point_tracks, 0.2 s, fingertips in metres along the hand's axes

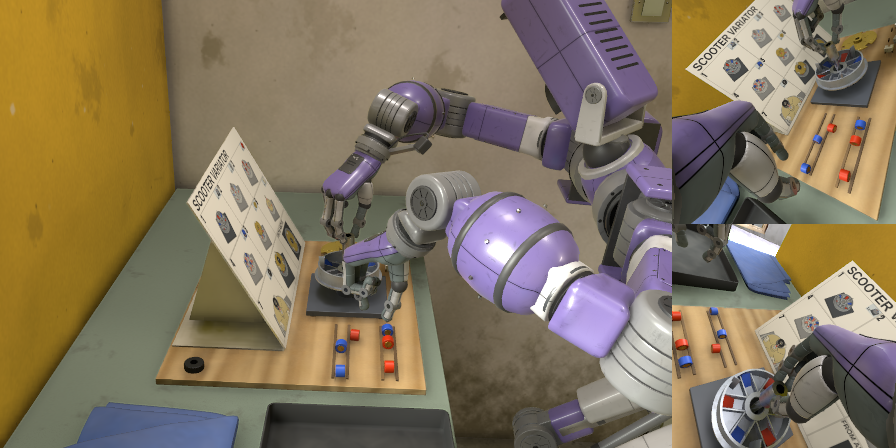R 21 15 1247, -2 92 40, -79 23 -57, 14, tips 15 33 124, 23 64 125, 6 61 124, -10 43 56. L 55 116 1003, -2 91 40, 75 28 -60, 14, tips 15 -26 124, 15 -67 125, 6 -44 74, -10 -40 66. Base. Camera 657, 2 -92 -40
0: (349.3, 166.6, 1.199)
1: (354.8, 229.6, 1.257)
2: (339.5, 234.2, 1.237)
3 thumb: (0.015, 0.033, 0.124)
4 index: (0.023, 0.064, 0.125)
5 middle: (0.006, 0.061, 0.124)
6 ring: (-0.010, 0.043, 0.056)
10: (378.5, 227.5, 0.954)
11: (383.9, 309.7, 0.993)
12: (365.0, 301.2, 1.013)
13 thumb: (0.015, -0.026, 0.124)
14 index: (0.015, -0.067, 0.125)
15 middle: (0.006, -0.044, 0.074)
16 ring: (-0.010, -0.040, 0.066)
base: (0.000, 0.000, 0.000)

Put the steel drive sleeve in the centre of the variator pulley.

0: (349.5, 166.5, 1.198)
1: (351.8, 230.5, 1.252)
2: (342.7, 233.2, 1.240)
3 thumb: (0.018, 0.047, 0.120)
4 index: (0.022, 0.054, 0.122)
5 middle: (0.006, 0.056, 0.123)
10: (378.5, 227.5, 0.954)
11: (383.8, 309.7, 0.993)
12: (365.0, 301.3, 1.013)
